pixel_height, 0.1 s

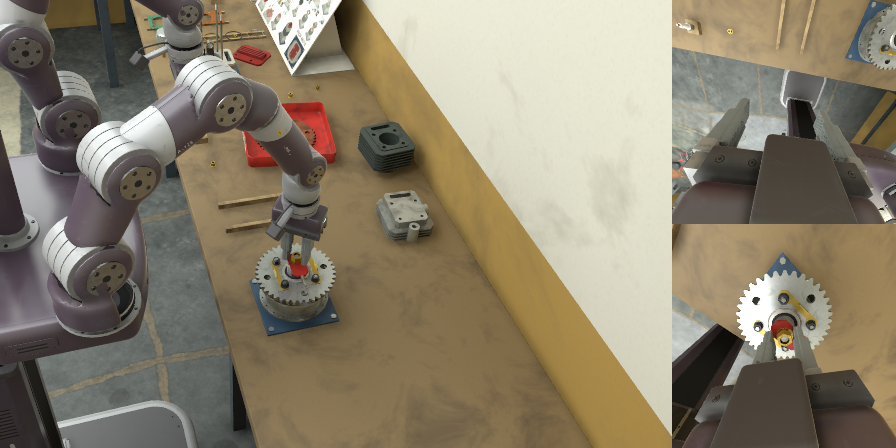R 14 1058 1014, 0 100 0, 95 0 -30, 28. L -213 888 1225, 0 100 1, 32 1 -95, 94. Base. Camera 1199, 6 69 72, 100 -9 0

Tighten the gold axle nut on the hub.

R296253142500443500500 L188109311 B500500500
